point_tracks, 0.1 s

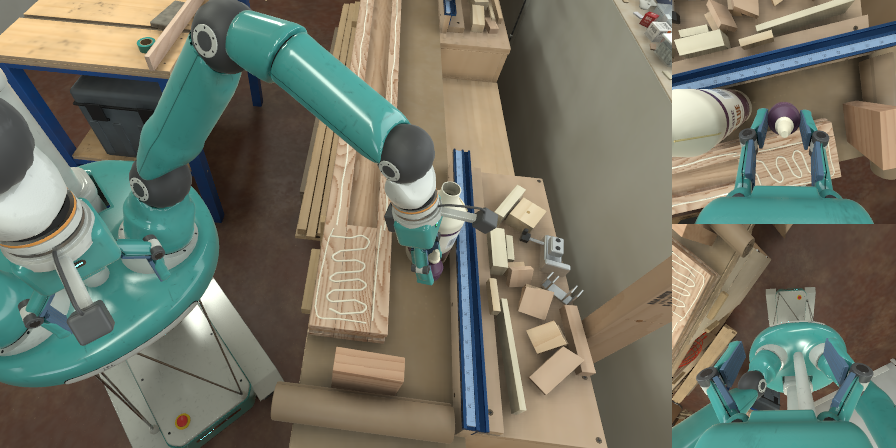R -243 83 446, -3 58 82, -78 49 -38, 96. L 152 65 663, 29 65 70, -39 75 -54, 40. Camera 724, 3 -58 -82
0: (56.9, 238.6, 0.348)
1: (164.0, 269.6, 0.468)
2: (59.9, 328.9, 0.424)
10: (417.2, 214.0, 0.579)
11: (423.0, 277.9, 0.647)
12: (432.7, 248.6, 0.679)

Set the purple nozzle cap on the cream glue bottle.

0: (56.6, 238.2, 0.348)
1: (163.8, 269.3, 0.468)
2: (59.7, 328.7, 0.424)
10: (426.6, 183.0, 0.547)
11: (431.9, 252.5, 0.616)
12: (441.1, 225.1, 0.646)
